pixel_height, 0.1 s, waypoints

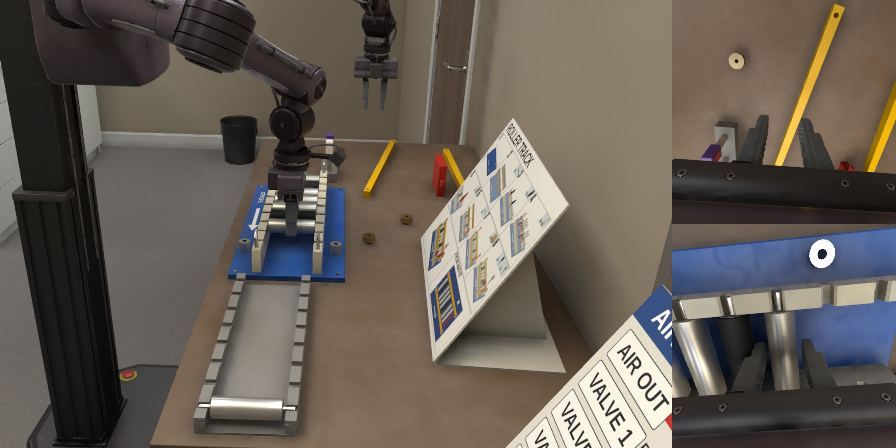R -70 535 1159, 0 100 0, -1 0 -100, 37. L 112 429 1703, 0 100 0, 100 0 -1, 32. Base. Camera 573, 1 42 91, 100 -3 0

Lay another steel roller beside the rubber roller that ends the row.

R291223039500501500493 L373103144499500500500 B501500500
